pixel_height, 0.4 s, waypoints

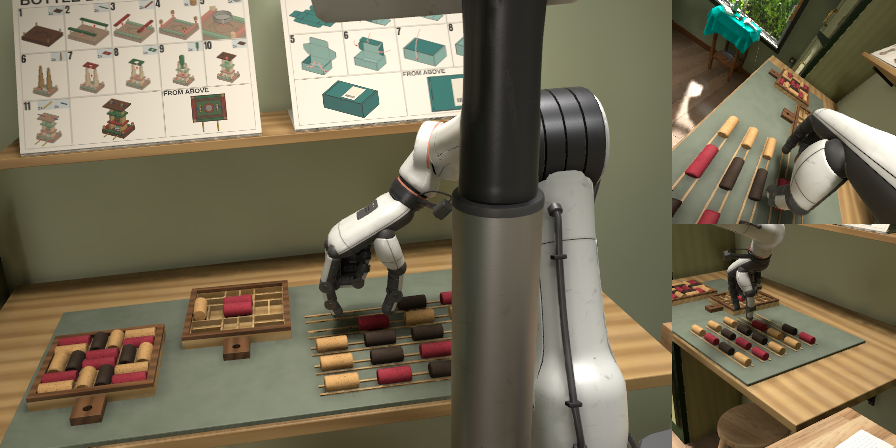R 13 551 1028, -1 100 2, -100 -1 -1, 40, tips 21 24 177, 21 109 178, 9 62 105, -14 58 94, -30 55 85. Base. Camera 629, -2 36 93, 100 6 0

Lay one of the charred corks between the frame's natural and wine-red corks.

R379311071498483499501t500500500i500500500m500500500r500500500l500500500 B500500500
